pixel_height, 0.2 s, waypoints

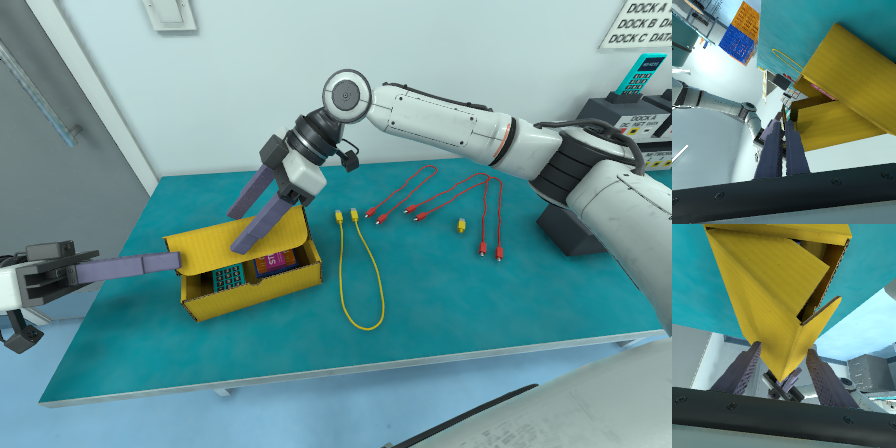R -158 326 305, -67 69 -27, 34 -3 -94, 71. L -241 330 245, 96 12 27, -28 66 70, 6. Base. Head -20 46. Camera 485, 0 72 69, 100 0 0

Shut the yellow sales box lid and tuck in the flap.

R239228155500500499497 L171259155501499499510 B500500500 E501500
